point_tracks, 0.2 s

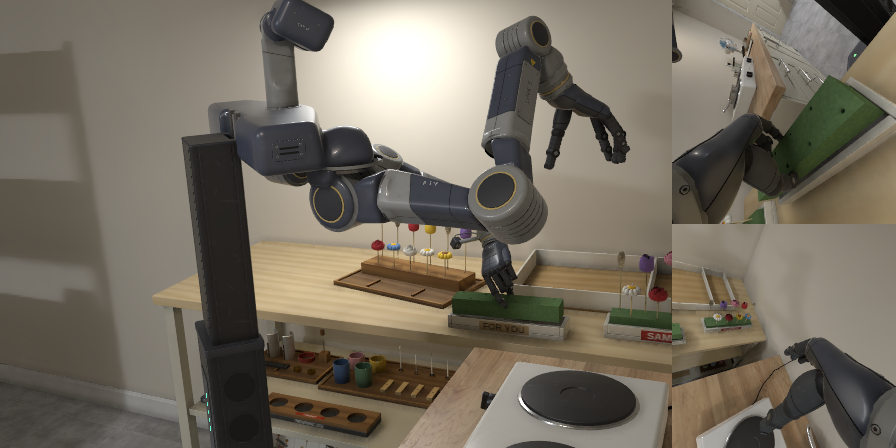R 425 -113 1294, 8 96 26, 97 -13 19, 96, tips 15 -12 123, 21 106 124, 4 106 125, -13 107 122, -28 104 102. L 418 182 1821, 46 89 -2, 44 -20 88, 31, tips 14 -17 124, 15 -82 125, 6 -45 62, -10 -43 56, -22 -42 50. Base. Camera 743, -7 -96 -25
0: (580.8, 88.0, 1.262)
1: (549.4, 161.7, 1.283)
2: (610.3, 154.1, 1.305)
3: (0.015, -0.012, 0.123)
4: (0.021, 0.106, 0.124)
5: (0.004, 0.106, 0.125)
6: (-0.013, 0.107, 0.122)
7: (-0.028, 0.104, 0.102)
10: (483.5, 253.9, 1.823)
11: (508.6, 294.7, 1.843)
12: (503.6, 300.8, 1.798)
13: (0.014, -0.017, 0.124)
14: (0.015, -0.082, 0.125)
15: (0.006, -0.045, 0.062)
16: (-0.010, -0.043, 0.056)
17: (-0.022, -0.042, 0.050)
base: (0.000, 0.000, 0.000)

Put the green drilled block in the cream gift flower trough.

0: (581.0, 88.0, 1.261)
1: (549.5, 161.8, 1.282)
2: (610.5, 154.2, 1.304)
10: (485.1, 256.3, 1.825)
11: (509.0, 298.1, 1.839)
12: (505.5, 302.5, 1.807)
13: (0.016, -0.039, 0.120)
14: (0.017, -0.061, 0.122)
17: (-0.021, -0.042, 0.050)
